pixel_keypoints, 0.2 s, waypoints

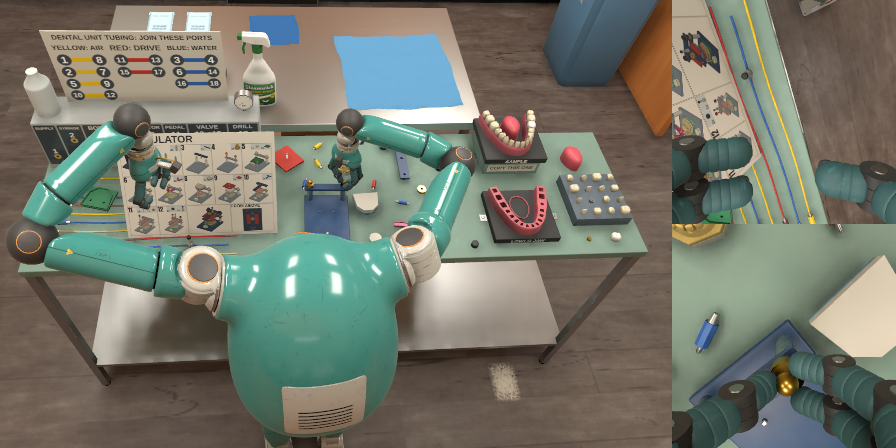R 23 -126 1694, -5 59 81, 83 48 -29, 6, tips 0 -12 145, 12 11 146, -12 11 145. L -424 -69 1357, -6 59 81, -25 77 -58, 32, tips 0 25 129, 12 -24 130, -12 -24 130. Base. Camera 1387, 6 -59 -81

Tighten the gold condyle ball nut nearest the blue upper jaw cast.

R510393503505432502509438502t500509496i500493497m500492497 L309403500313468499325440502t500501500i500500500m500499500 B500500500
